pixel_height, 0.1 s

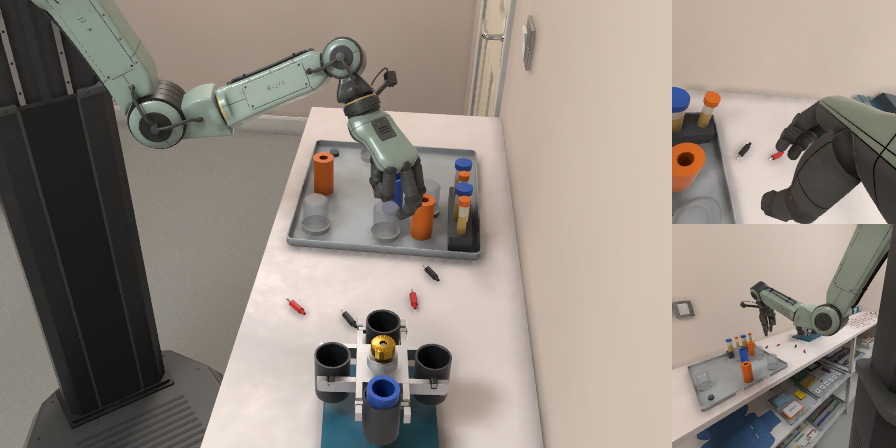R 104 736 1099, 0 100 -1, 59 -1 -81, 55, tips 19 19 149, 31 93 150, 8 93 150, -13 49 80. Base. Camera 883, 0 58 81, 100 0 0

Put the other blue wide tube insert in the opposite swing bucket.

R393185141501500500499t500500500i500500500m500500500r500500500
